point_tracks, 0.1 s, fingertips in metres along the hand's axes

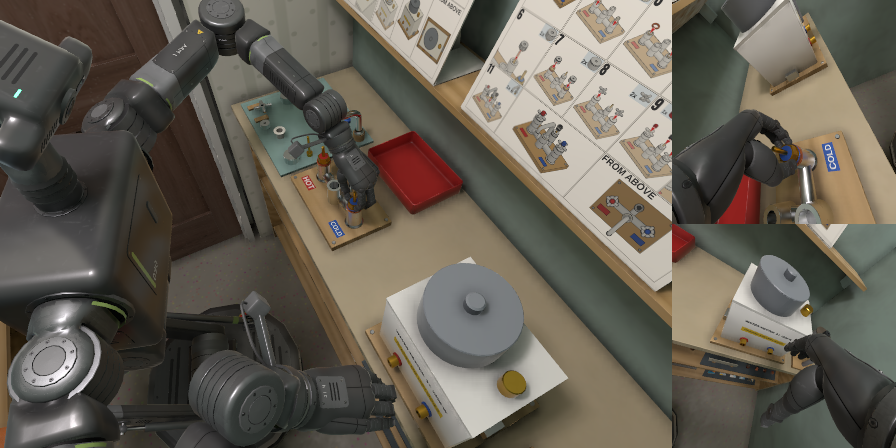R 8 247 556, 2 57 82, 99 -15 8, 96, tips 15 -12 123, 21 106 124, 4 106 125, -13 107 122, -28 104 102. L 43 -54 927, 2 57 82, -70 -58 42, 21, tips 16 -27 124, 23 -63 125, 6 -63 125, -10 -42 57, -22 -42 51. Base. Camera 834, -2 -57 -82
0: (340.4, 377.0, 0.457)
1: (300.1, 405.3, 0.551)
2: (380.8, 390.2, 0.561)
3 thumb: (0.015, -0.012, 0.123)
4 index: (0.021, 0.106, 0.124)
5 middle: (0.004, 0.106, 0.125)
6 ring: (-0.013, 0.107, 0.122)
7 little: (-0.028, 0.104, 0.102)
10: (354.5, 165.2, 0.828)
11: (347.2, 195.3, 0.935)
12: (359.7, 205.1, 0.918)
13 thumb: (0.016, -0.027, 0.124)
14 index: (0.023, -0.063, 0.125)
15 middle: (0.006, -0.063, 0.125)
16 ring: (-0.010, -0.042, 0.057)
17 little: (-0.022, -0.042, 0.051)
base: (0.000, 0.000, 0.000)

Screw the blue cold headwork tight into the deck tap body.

0: (340.7, 376.7, 0.457)
1: (300.2, 405.0, 0.551)
2: (380.9, 389.9, 0.561)
10: (355.0, 164.5, 0.828)
11: (351.2, 196.0, 0.933)
12: (356.3, 203.7, 0.920)
13 thumb: (0.015, -0.049, 0.117)
14 index: (0.022, -0.053, 0.122)
15 middle: (0.005, -0.050, 0.119)
16 ring: (-0.010, -0.043, 0.056)
17 little: (-0.021, -0.042, 0.051)
